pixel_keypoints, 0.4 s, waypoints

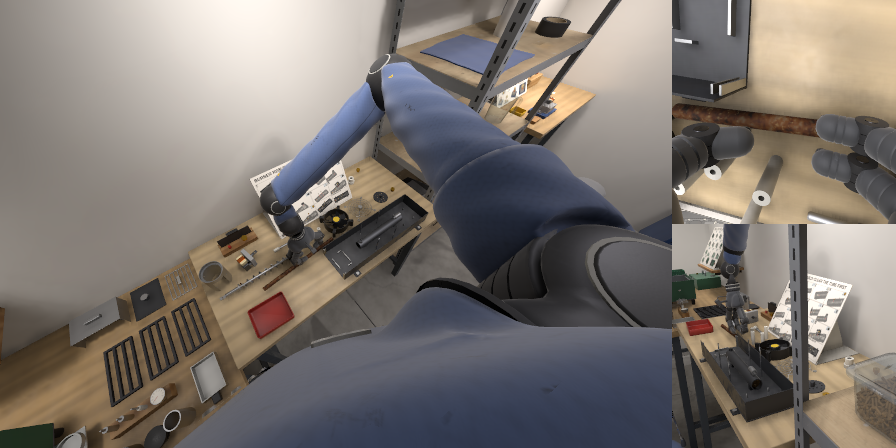R -111 117 950, 15 46 88, -74 63 -21, 46, tips 0 -35 159, 15 33 160, -15 33 160. Base. Head -24 55. Camera 1726, 0 -57 -82

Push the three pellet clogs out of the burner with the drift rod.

R465523495477533495468546496t500502499i500496500m500496500 B500500500
